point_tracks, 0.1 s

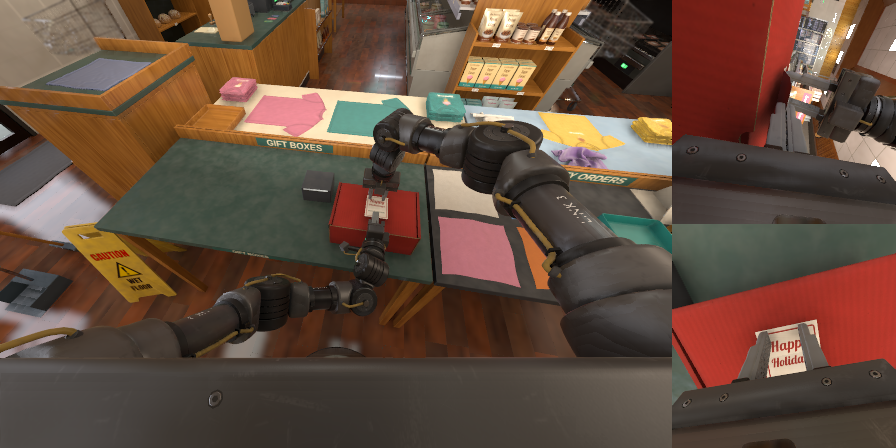R 146 -99 798, 3 43 90, 98 15 -11, 35. L 130 -25 741, 18 -71 68, 2 -69 -73, 0. Base. Head 0 54. Camera 1521, 0 -58 -81
0: (381.2, 174.1, 0.690)
1: (368.3, 194.2, 0.801)
2: (383.9, 196.3, 0.795)
10: (372.1, 243.4, 0.659)
11: (374.9, 213.1, 0.734)
12: (373.9, 217.4, 0.748)
base: (0.000, 0.000, 0.000)
head: (-0.001, 0.950)

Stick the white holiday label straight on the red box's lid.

0: (381.2, 174.8, 0.692)
1: (368.4, 194.8, 0.803)
2: (383.9, 196.9, 0.797)
10: (372.0, 243.4, 0.659)
11: (374.8, 213.1, 0.734)
12: (373.9, 217.4, 0.748)
head: (-0.002, 0.949)
